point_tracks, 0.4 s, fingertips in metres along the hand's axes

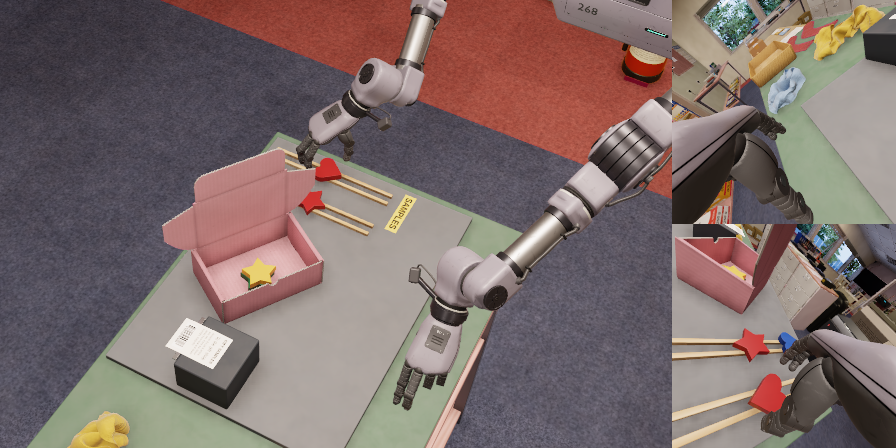R -19 -138 2087, -6 63 77, -95 21 -24, 72, tips 15 3 124, 24 91 126, 5 90 125, -11 40 66, -27 37 59. L 143 269 1714, -6 63 77, 45 -67 58, 96, tips 15 12 123, 26 -105 124, 5 -106 125, -11 -40 66, -27 -37 59. Base. Camera 1595, 6 -63 -77
0: (329.1, 119.6, 1.995)
1: (346.4, 155.1, 2.099)
2: (305.8, 163.4, 2.076)
3 thumb: (0.015, 0.003, 0.124)
4 index: (0.024, 0.091, 0.126)
5 middle: (0.005, 0.090, 0.125)
6 ring: (-0.011, 0.040, 0.066)
7 little: (-0.027, 0.037, 0.059)
10: (424.1, 338.2, 1.621)
11: (428.6, 350.1, 1.748)
12: (402.0, 400.3, 1.680)
13 thumb: (0.015, 0.012, 0.123)
14 index: (0.026, -0.105, 0.124)
15 middle: (0.005, -0.106, 0.125)
16 ring: (-0.011, -0.040, 0.066)
17 little: (-0.027, -0.037, 0.059)
base: (0.000, 0.000, 0.000)

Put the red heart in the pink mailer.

0: (328.2, 130.6, 2.019)
1: (342.1, 165.8, 2.121)
2: (308.2, 172.9, 2.102)
3 thumb: (0.015, 0.010, 0.125)
4 index: (0.024, 0.084, 0.126)
5 middle: (0.005, 0.081, 0.125)
6 ring: (-0.012, 0.040, 0.065)
7 little: (-0.027, 0.037, 0.060)
10: (424.1, 338.2, 1.621)
11: (428.5, 350.1, 1.748)
12: (401.9, 400.2, 1.680)
